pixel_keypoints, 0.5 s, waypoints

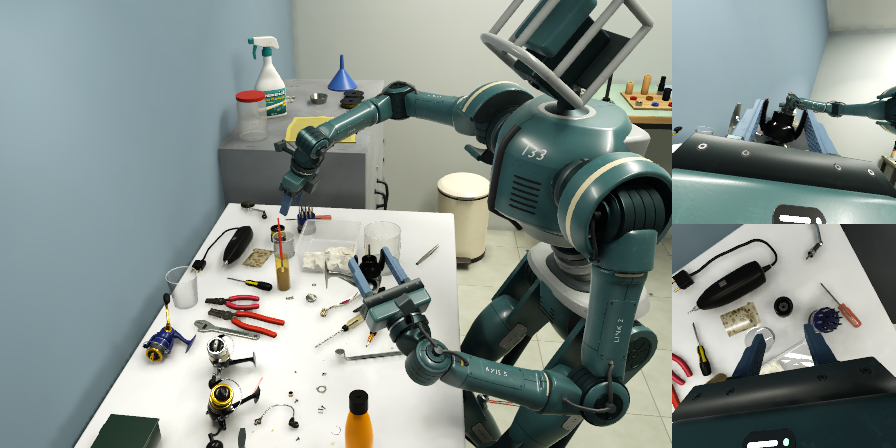R -116 -51 1592, -29 68 68, 47 -52 72, 54. L 61 65 1107, -43 -77 48, 90 -30 32, 56. Base. Camera 1609, -2 -87 -49

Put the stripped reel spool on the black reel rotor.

R449429527429483533452469525 L565636500549544499516562501 B500500500
